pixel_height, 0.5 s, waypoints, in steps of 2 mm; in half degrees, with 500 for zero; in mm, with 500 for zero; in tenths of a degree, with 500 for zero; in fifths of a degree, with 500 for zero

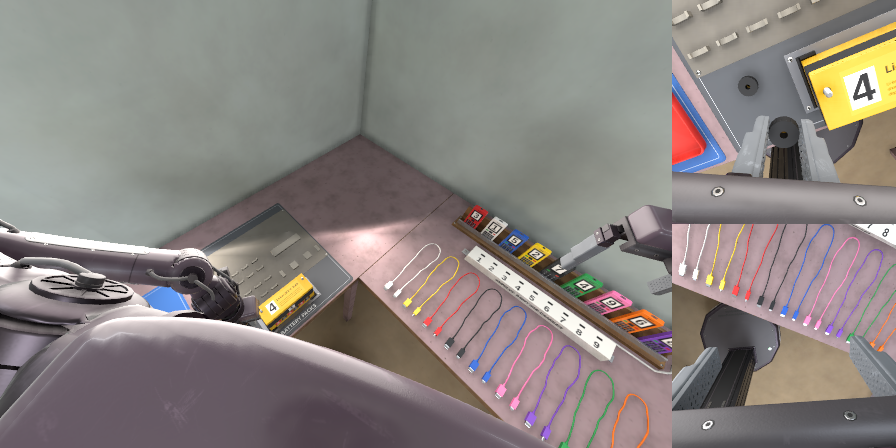R 430 353 158, 0 100 0, 94 0 -34, 110. L -241 691 165, 0 100 0, 97 0 25, 25. Base. Head 20 54. Camera 1609, 0 81 58, 100 0 0

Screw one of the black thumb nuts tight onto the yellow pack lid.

R612272628 L257303462500520500494 B500500500
